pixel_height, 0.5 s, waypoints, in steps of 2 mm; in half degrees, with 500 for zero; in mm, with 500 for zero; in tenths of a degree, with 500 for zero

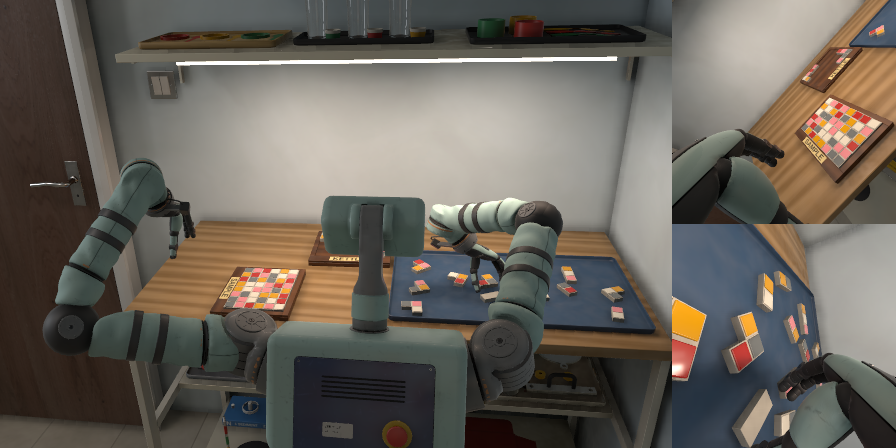R 356 763 1280, 13 88 -45, 96 0 28, 56, tips 12 5 105, 18 74 105, 3 73 105. L -346 551 1136, 0 100 0, -15 0 -99, 81, tips 13 10 103, 18 -89 104, 3 -90 105. Base. Camera 1643, -1 41 91, 100 3 0

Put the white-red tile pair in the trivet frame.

R489292429499500500501t500500500i500500500m500501500 L181243546500500500500 B500500500
